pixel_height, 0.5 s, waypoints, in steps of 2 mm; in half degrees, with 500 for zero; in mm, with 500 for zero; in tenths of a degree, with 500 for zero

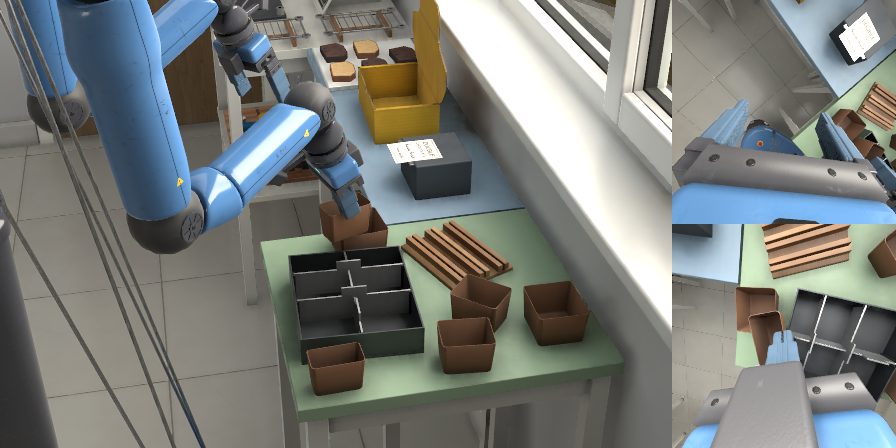R -4 899 1445, 24 94 23, 50 8 -86, 2. L -154 810 1703, 28 94 21, 76 -8 -64, 94. Base. Camera 1816, -2 54 84, 100 3 0

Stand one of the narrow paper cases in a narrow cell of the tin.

R371222456500547500501 L262091503 B500500500
